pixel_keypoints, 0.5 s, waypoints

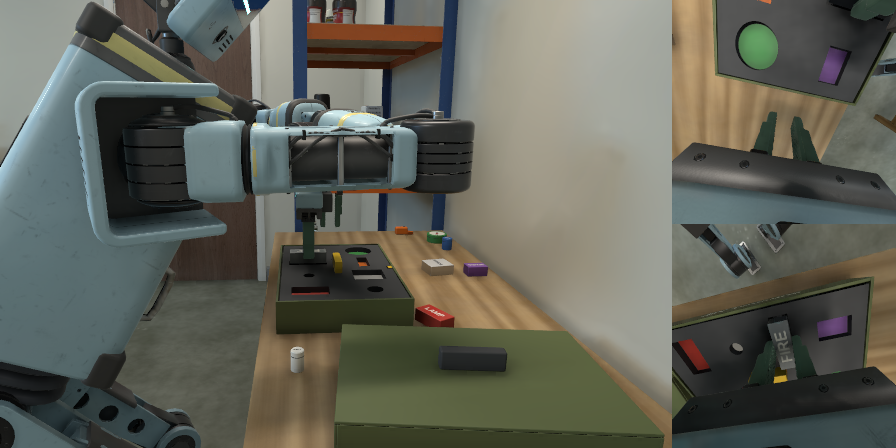R -53 50 915, -1 97 24, -9 -24 97, 24. L -13 -7 1062, -1 97 24, -100 1 -8, 22. Base. Camera 341, 1 -97 -23

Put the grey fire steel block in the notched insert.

R472455503472550506471541500 L494415500 B500500500
